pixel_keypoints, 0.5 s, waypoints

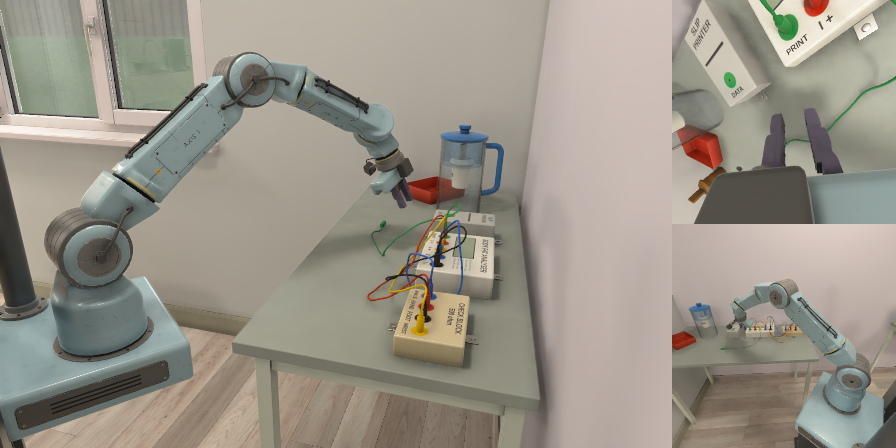R 172 -65 1203, 45 83 34, -58 56 -59, 21. Base. Camera 1268, 0 -94 -35

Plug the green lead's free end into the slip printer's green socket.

R552397514569452530555462544 B500500500
